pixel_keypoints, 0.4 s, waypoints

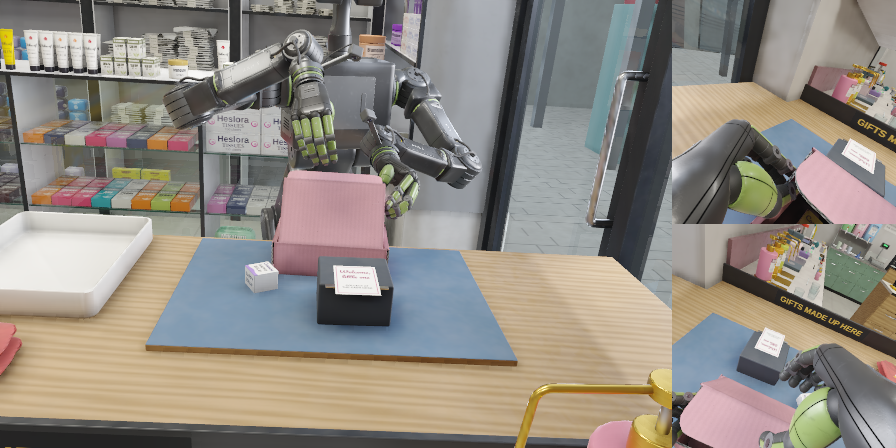R -10 -136 1102, 23 94 27, -3 28 -96, 60, tips 15 9 124, 21 84 125, 4 84 125, -12 85 122, -28 87 109. L 100 -37 1148, -41 75 -52, -85 -11 51, 0, tips 16 -36 124, 22 -53 126, 4 -49 123, -12 -46 121, -27 -49 109. Base. Camera 1357, 6 -93 -35

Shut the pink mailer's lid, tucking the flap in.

R486326507500412507500424513t500499500i500500500m500500500r500499500l500500500 L569409500544472501553474501t499483494i498515494m500500500r500500500l500500500 B500500500
